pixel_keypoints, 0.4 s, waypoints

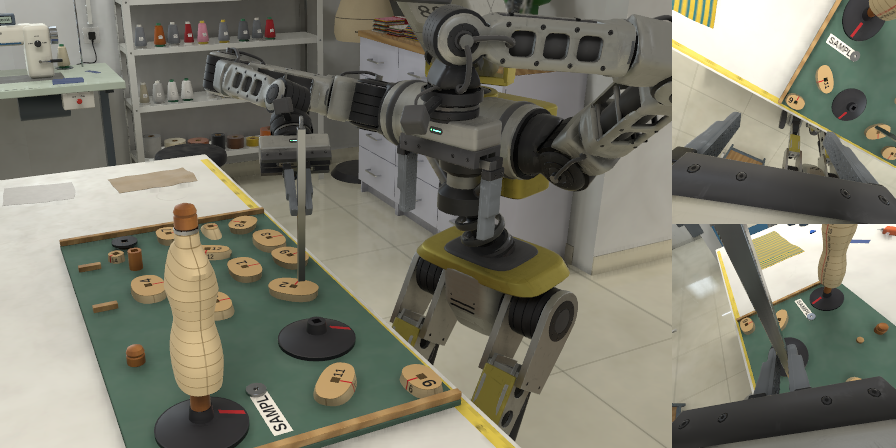R -54 -28 1160, 13 86 -49, -99 6 -15, 11. L 130 -12 897, 0 93 38, -67 -28 69, 110. Base. Camera 613, 0 -93 -38

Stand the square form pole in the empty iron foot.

R462396495493477491482480488 L613337500 B500500500
